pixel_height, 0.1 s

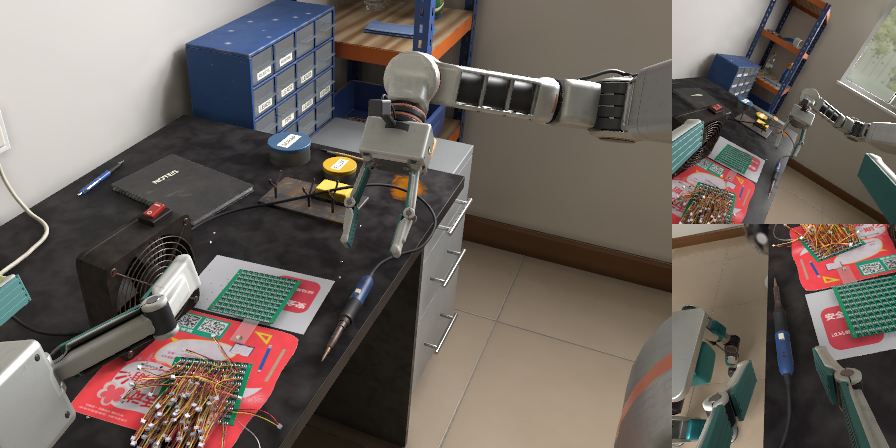R 56 562 840, -26 64 -72, -94 0 34, 60. L -177 322 425, 25 7 97, 93 -28 -22, 144. Camera 629, 0 54 84, 100 -1 0

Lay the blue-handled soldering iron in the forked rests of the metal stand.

R371240063500501500495 L100277307
